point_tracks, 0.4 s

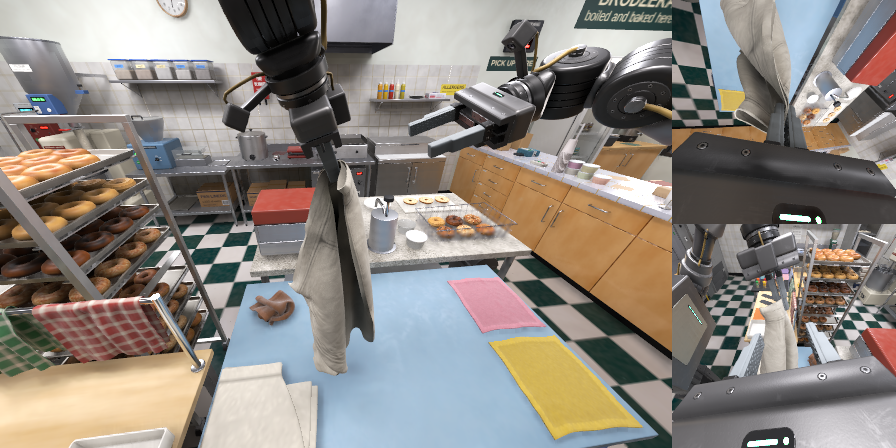R 140 -135 348, -94 34 9, -19 -71 68, 59. L -4 -84 358, 28 58 77, -19 -75 63, 3. Base. Head -12 32. Camera 1661, 0 -85 -52
0: (502.4, 106.9, 0.337)
1: (437.7, 148.9, 0.321)
2: (413.9, 125.7, 0.375)
10: (303.9, 93.9, 0.266)
11: (331.3, 166.1, 0.365)
12: (334.0, 174.9, 0.351)
base: (0.000, 0.000, 0.000)
head: (-0.201, 0.551)

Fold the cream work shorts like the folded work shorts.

0: (502.0, 107.0, 0.337)
1: (437.2, 149.0, 0.321)
2: (413.5, 125.8, 0.375)
10: (301.8, 93.3, 0.265)
11: (330.0, 166.4, 0.364)
12: (332.3, 173.9, 0.351)
head: (-0.200, 0.551)
